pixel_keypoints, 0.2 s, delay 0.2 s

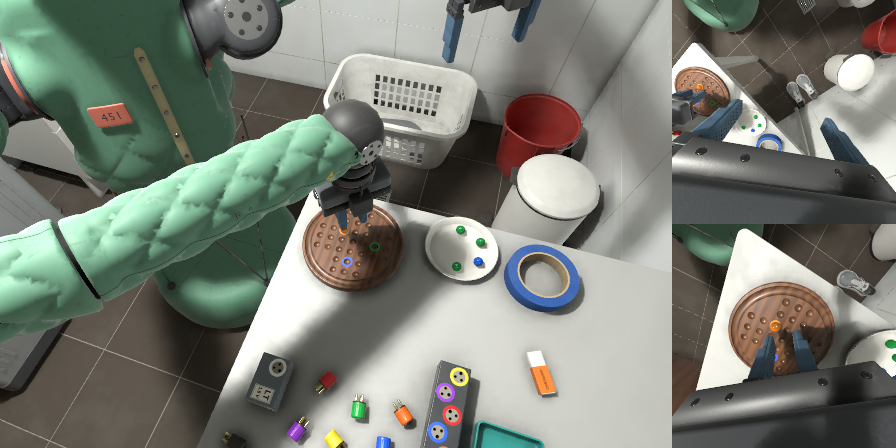R 28 -9 737, 4 51 86, 92 -35 17, 25. L 224 -274 648, 4 52 86, 93 -33 15, 110. Camera 687, -4 -52 -85

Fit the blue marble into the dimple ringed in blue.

R574439463555512467577494471 L671121501684211501608245501
